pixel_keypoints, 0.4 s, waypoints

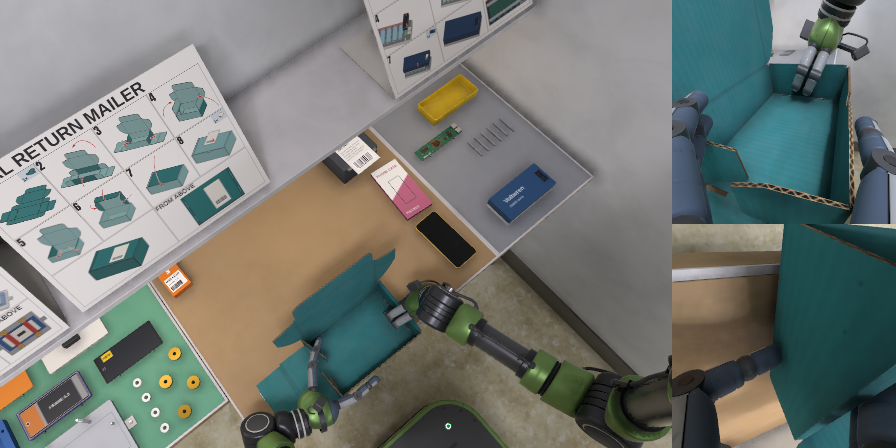R 142 207 1254, -48 34 81, -62 52 -59, 5, tips 0 -10 127, 12 13 131, -12 12 131. L 21 309 1152, 52 -75 41, 84 54 -9, 126, tips 0 76 145, 12 -74 146, -12 -74 147. Base. Camera 2052, -4 -41 -91

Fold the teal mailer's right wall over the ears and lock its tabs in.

R594608518558624505555631507t500502501i500494495m500493494 L483778500538729501481679500t500499501i500500500m500501500 B500500500
